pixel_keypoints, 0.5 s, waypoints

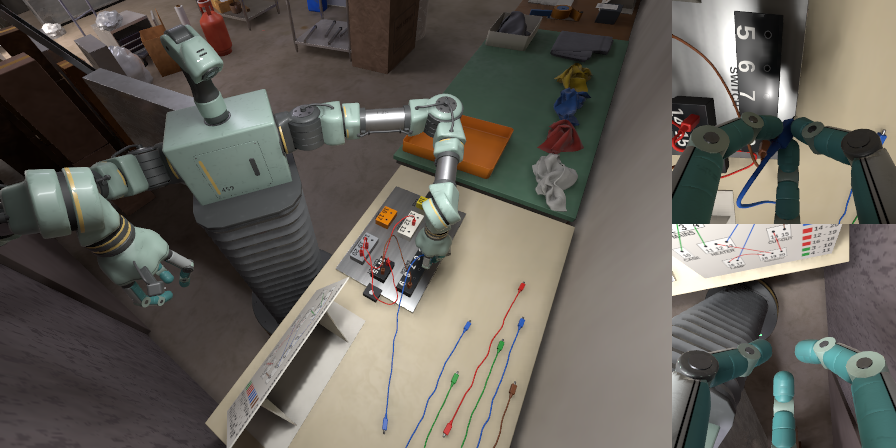R -303 111 555, 10 59 80, -96 27 -8, 23, tips 0 -20 147, 17 10 146, -17 9 146. L 279 107 903, 13 58 80, 99 -7 -10, 9, tips 0 15 147, 14 -2 144, -9 -1 143. Base. Camera 947, -10 -59 -80

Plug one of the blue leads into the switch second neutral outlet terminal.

R294540500349583500324594499t500500500i500500500m500500500 L606523492586557490580556479t500497499i484503492m517505489 B500500500
